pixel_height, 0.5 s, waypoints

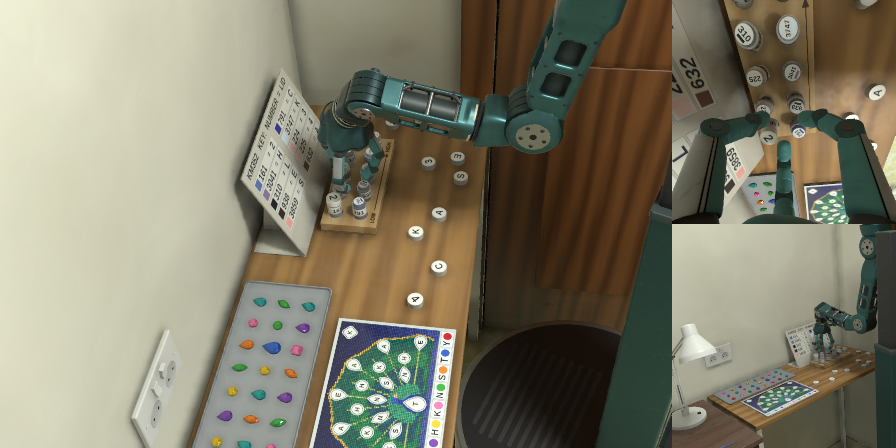R -81 1164 1185, -1 100 0, 66 0 -75, 39, tips 0 -27 152, 24 14 152, -24 14 152. Base. Camera 1258, -7 74 67, 100 9 0

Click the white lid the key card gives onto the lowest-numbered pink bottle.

R385154094500566499499t500500500i500500500m500500500 B500500500
